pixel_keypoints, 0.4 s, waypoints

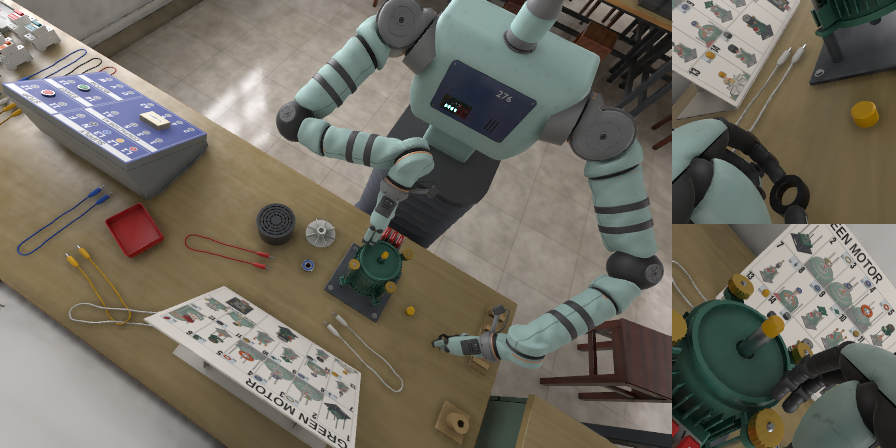R 92 20 776, -15 43 89, -51 73 -45, 40, tips 12 13 104, 20 66 105, 6 65 105. L 281 305 845, -20 22 96, 96 -15 23, 12, tips 14 -22 90, 15 -56 91, 5 -37 54. Base. Camera 1659, 15 -43 -89

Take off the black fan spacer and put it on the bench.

R552476500543495502530527498t500500500 L624683542602672535596675538t500497499i500503499m500500501 B500500500
